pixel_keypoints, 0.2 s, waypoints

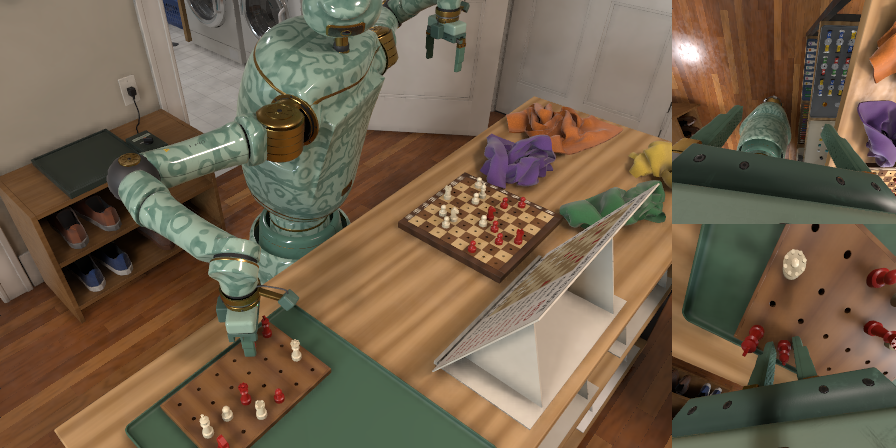R -158 220 1030, 2 77 64, 3 64 -77, 24. L 314 -477 1630, 3 77 64, 56 51 -65, 110. Base. Camera 1630, -3 -77 -64

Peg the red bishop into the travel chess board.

R406610500414668491414682509 L609194500621266500591245500 B500500500
